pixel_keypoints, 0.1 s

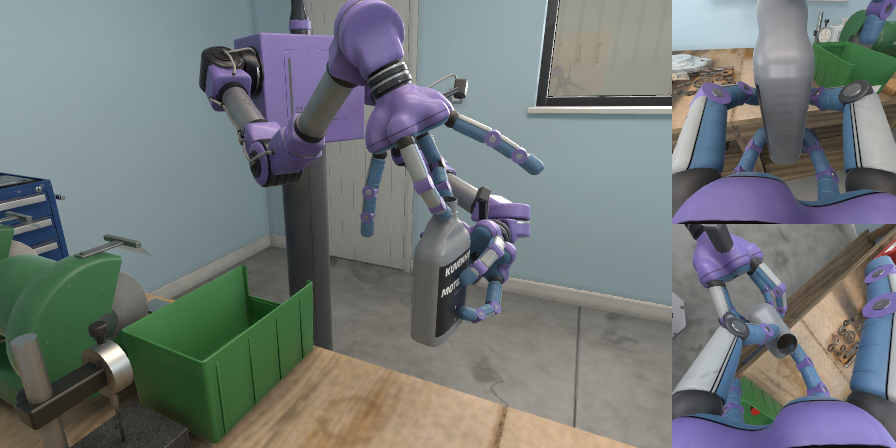R 161 -29 630, 43 89 13, -36 30 -88, 27, tips 0 -22 178, 130 0 170, 0 24 178, -130 0 170. L 180 104 694, -64 41 -65, -63 -76 13, 75, tips 0 48 178, 47 -3 177, 0 -47 178, -49 0 178. Camera 421, -3 -95 -31

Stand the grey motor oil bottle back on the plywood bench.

R573355500607462490605470511t500514492i492500505m500479488r508500505 L639542500592564499624621501t501489496i487514495m489518494r515489495
